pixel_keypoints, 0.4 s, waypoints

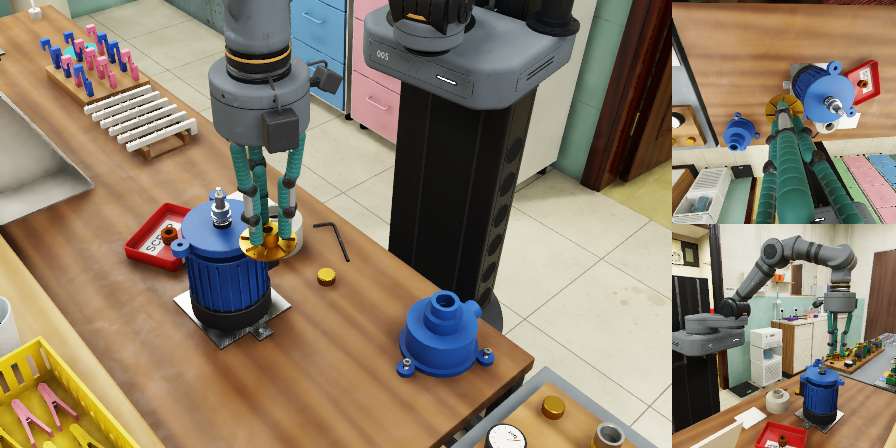R -79 1 821, -2 78 63, -99 -9 9, 24. Base. Camera 732, 1 -77 -64

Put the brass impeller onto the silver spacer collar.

R380281517405420517374416516 B500500500
